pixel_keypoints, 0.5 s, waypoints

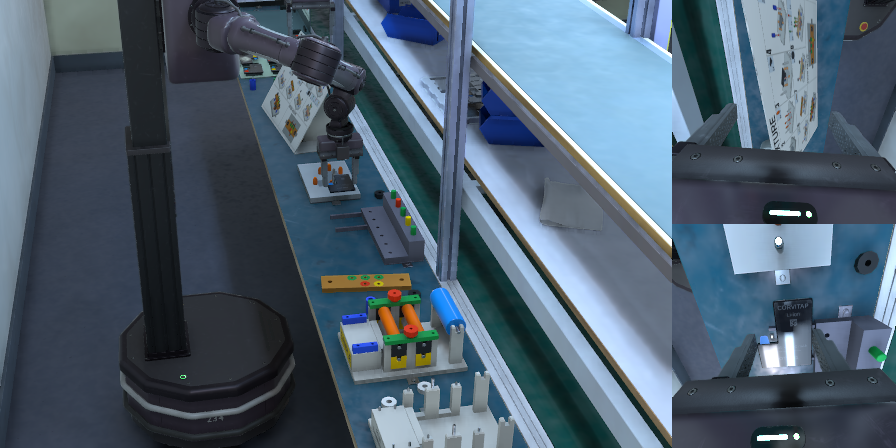R 10 -113 2588, 0 88 48, 98 -10 17, 66. L -74 -571 2977, 0 88 48, -99 5 -10, 110. Base. Camera 1238, 0 -88 -48

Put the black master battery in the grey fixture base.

R494332545480396544508392544 L474153500 B500500500
